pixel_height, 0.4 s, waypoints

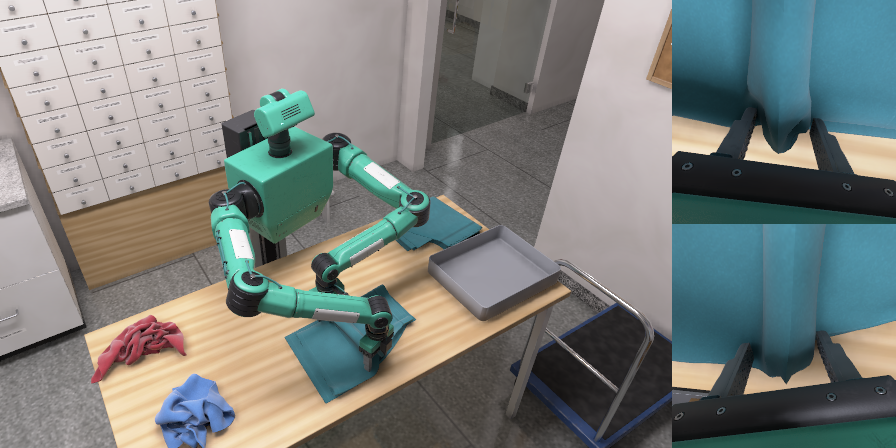R 107 1339 1034, 1 100 -1, 65 0 76, 68. L -43 1338 1222, 1 100 1, -85 1 -52, 58. Base. Camera 1369, -1 62 79, 100 1 0

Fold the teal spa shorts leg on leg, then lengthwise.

R375361014500500500500 L327313025500500500500 B500500500
